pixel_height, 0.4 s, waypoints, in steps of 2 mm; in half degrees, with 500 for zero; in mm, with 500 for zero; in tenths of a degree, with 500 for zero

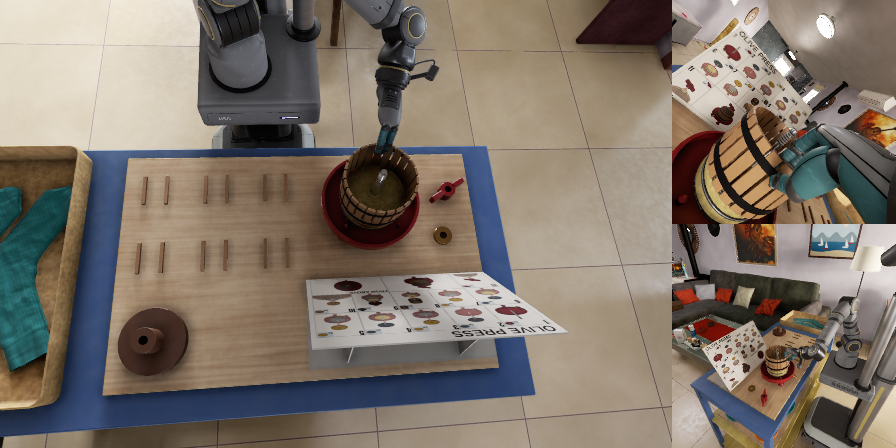R 151 688 387, -8 92 -38, -17 -39 -91, 1, tips 11 32 103, 18 44 105, 4 47 106. Base. Camera 1692, 8 95 31, 100 -9 0

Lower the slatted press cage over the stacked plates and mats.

R377155484500500500499t507532481i498477485m500483490 B500500500
